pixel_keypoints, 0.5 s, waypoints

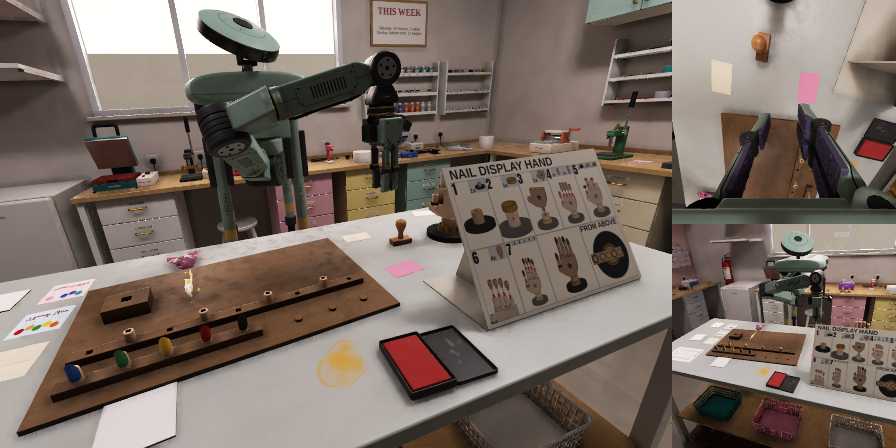R 113 -102 763, 7 94 34, 53 26 -81, 34. Base. Camera 378, -6 -94 -34

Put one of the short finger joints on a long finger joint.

R473395370470475382484483378
